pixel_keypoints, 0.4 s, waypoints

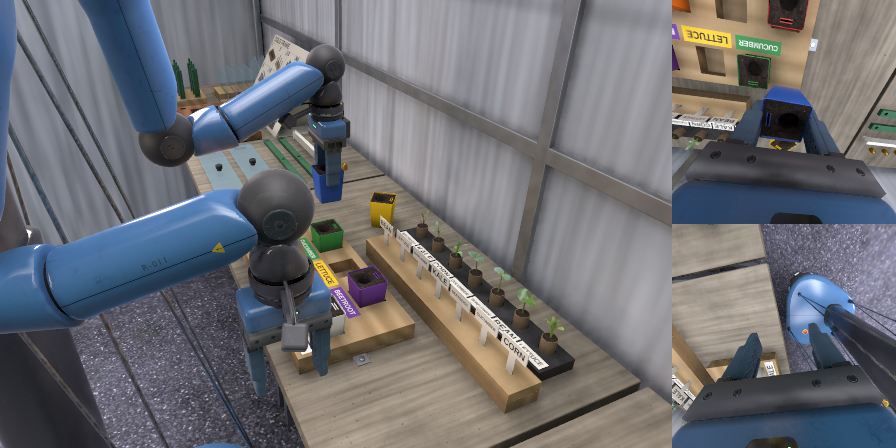R -56 177 602, 1 87 50, -92 21 -34, 67. L -18 -106 1057, 1 86 50, -36 -47 81, 56. Base. Camera 1457, -1 -86 -50

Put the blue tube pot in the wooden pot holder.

R447599500 L476354455465434448491446469 B500500500
